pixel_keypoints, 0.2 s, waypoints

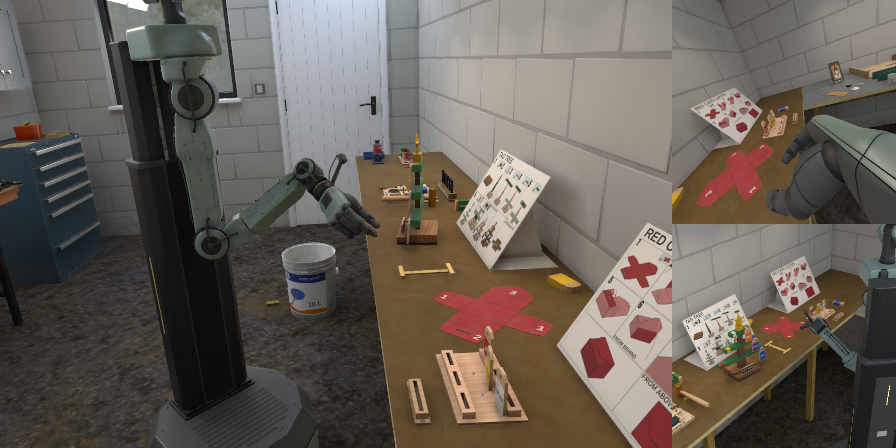R 98 10 1300, 82 57 4, -18 32 -93, 28, tips 19 23 149, 19 88 150, 8 53 90, -13 48 80. Base. Camera 601, -6 -95 -32

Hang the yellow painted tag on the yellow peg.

R500476462539511459537519464t500500500i500499500m500500500r500500500 B500500500
